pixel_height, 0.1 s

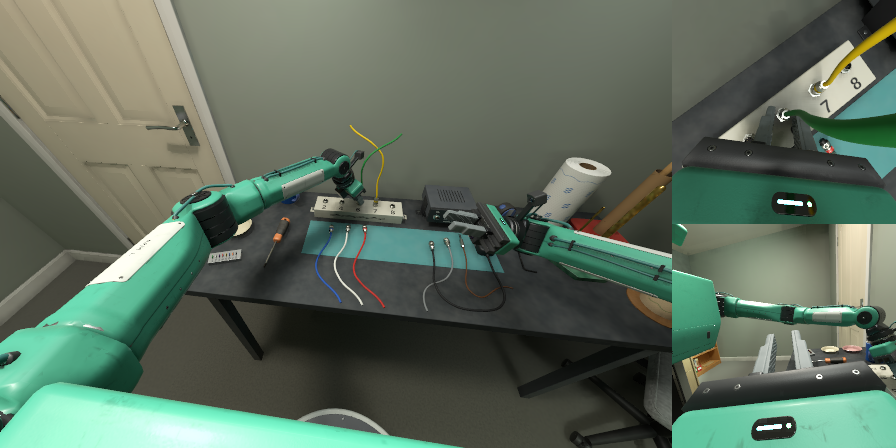R 248 343 363, -96 -28 -5, -3 -7 100, 22. L 78 532 678, 40 87 29, 59 0 -81, 25. Camera 597, 0 70 72, 100 0 0

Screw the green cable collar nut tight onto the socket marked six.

R453220254 L358199061501463499500
